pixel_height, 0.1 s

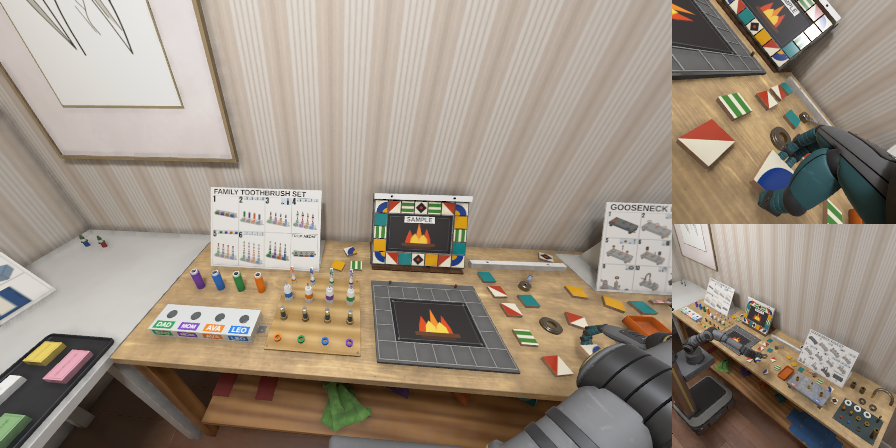R 636 564 280, 1 100 1, -4 -1 100, 39, tips 13 13 105, 18 64 105, 3 65 105. Base. Camera 616, 0 55 83, 100 0 0

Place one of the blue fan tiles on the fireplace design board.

R578344079500482500485t501518497i500487498m500494499 B500500500
